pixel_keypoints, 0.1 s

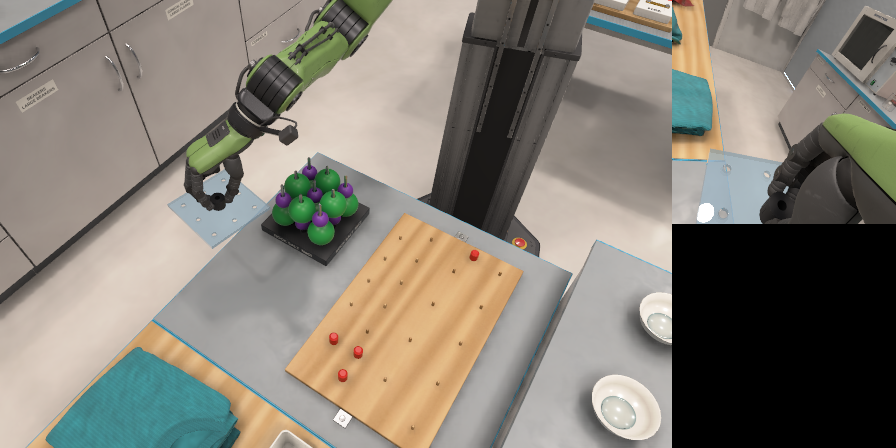R -202 -43 890, -9 70 70, -93 19 -31, 17, tips 15 28 124, 24 60 125, 6 59 125, -10 43 56. Base. Camera 843, 0 -62 -79

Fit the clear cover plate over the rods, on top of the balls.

R399363515409447512397450517t501513497i499493498m500493497r500500500 B500500500
